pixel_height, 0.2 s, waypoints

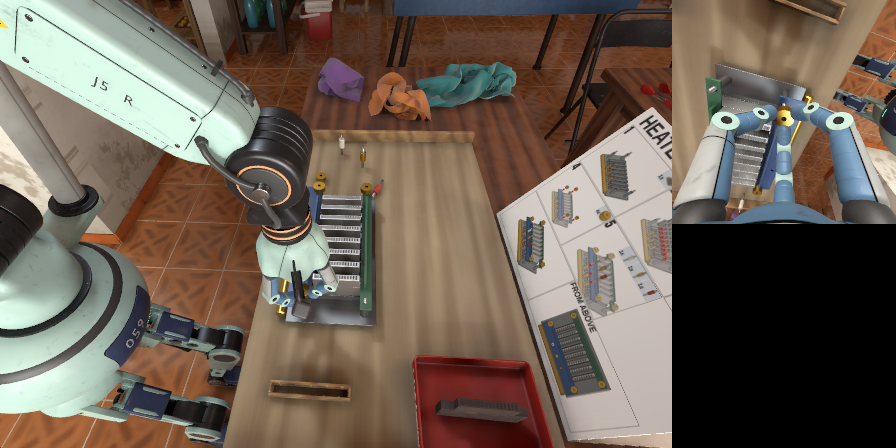R -67 454 249, 0 100 0, -95 0 31, 19, tips 0 -18 146, 16 8 146, -15 8 146. Base. Camera 566, -3 77 64, 100 3 0

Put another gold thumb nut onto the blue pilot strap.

R302288107499500500485t500505498i493497497m507495496 B500500500
